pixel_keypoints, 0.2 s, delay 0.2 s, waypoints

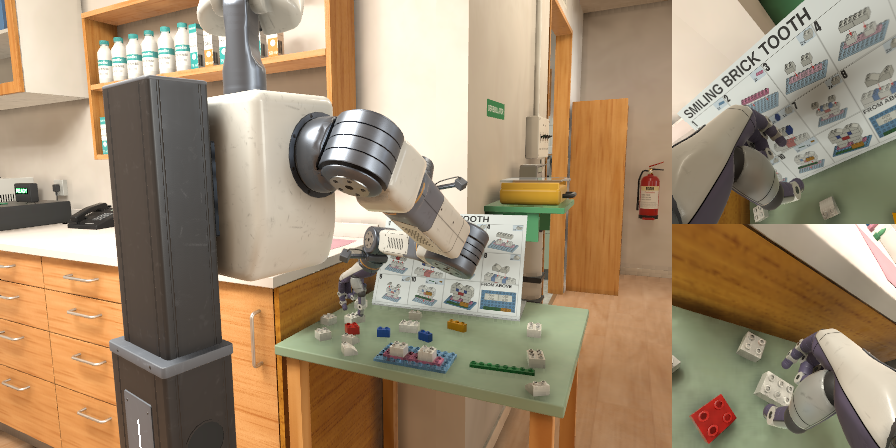R 44 227 1333, 3 99 13, -60 -9 80, 32, tips 15 14 124, 15 79 125, 6 43 74, -10 40 66, -21 39 60. L 266 54 1362, 3 99 13, -36 14 -92, 29, tips 15 -16 124, 15 -77 125, 7 -44 74, -10 -40 66, -21 -39 59. Base. Camera 447, -3 -99 -14

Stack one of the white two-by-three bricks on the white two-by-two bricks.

R514561500520628503510623498t500502500i500498500m500500500r500501499l500500500 L595463500593529503597525497t500500500i500500500m500500500r500500500l500499499 B500500501
